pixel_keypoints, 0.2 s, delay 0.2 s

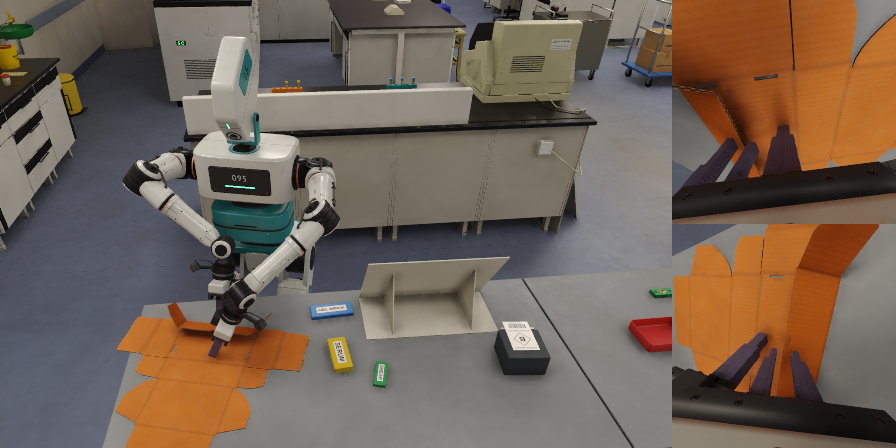R -341 318 1538, -5 97 23, 13 -23 97, 27. L -362 379 1501, -42 74 53, -13 53 -84, 0. Base. Camera 1164, 1 -83 -55

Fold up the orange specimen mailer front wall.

R381564503381623515387608518 L391656507378697509380690508 B500500500
